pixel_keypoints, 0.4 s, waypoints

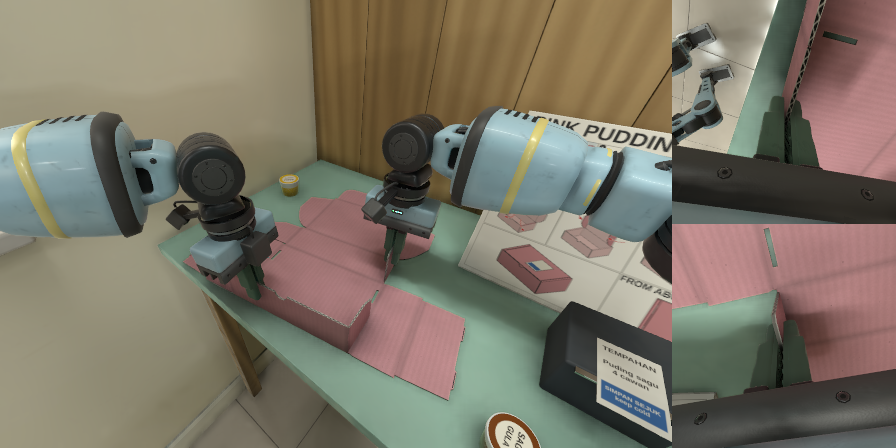R 103 57 511, -3 83 56, -88 -29 38, 2. L -128 104 446, 10 82 57, 48 -54 69, 3. Base. Head 0 38. Camera 407, 0 -79 -62

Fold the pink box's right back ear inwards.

R566459501560547502550543498 L397505500428582514411609484 B500500500
